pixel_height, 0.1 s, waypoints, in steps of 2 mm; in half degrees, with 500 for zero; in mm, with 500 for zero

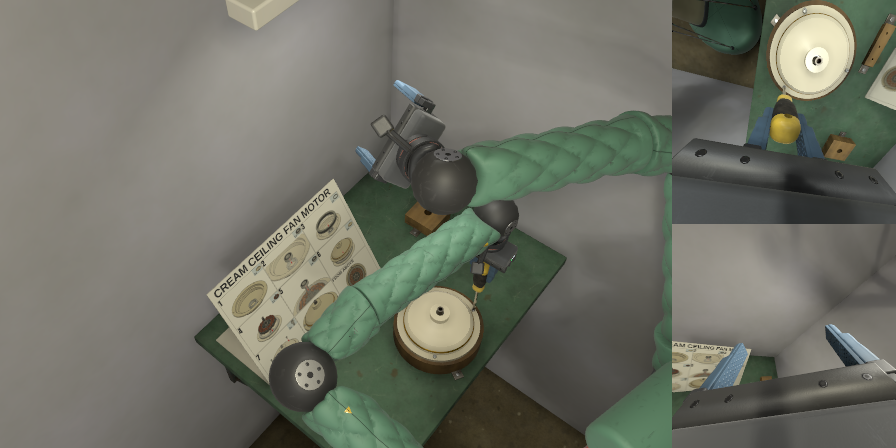R 40 775 783, -36 31 88, 52 -72 46, 110. L 268 1302 834, 0 100 0, -78 0 63, 31. Camera 2392, -4 80 60, 100 4 0

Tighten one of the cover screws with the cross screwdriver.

R381120808 L481272543500554500489
